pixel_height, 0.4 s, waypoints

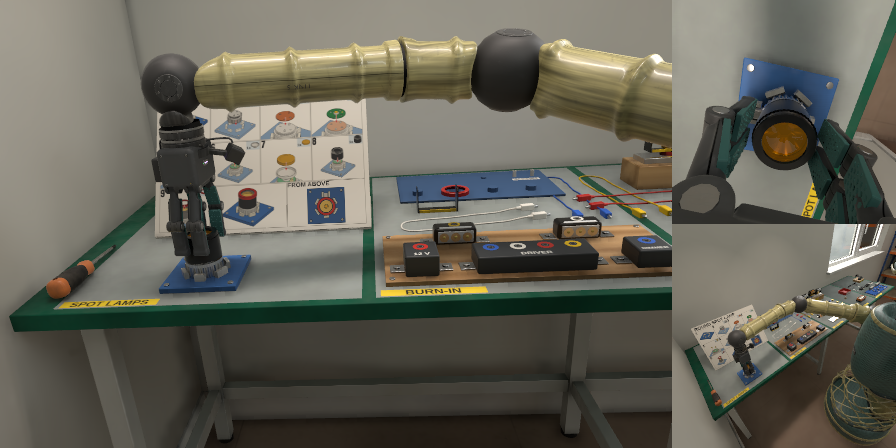R -234 297 769, 0 100 0, -13 0 -99, 64. Base. Camera 367, -3 35 93, 100 7 0

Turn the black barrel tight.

R199235072500576500486 B500500500
